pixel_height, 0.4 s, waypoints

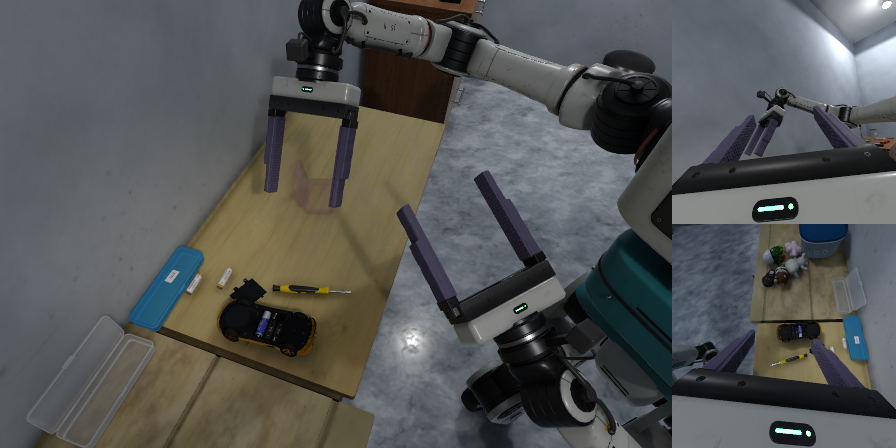R -49 481 485, -14 80 -59, -89 17 43, 106. L 141 389 381, -44 -43 79, 89 -5 46, 108. Camera 778, 1 75 66, 100 -1 0

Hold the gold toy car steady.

R251209308519480502500 L364217348496454470500
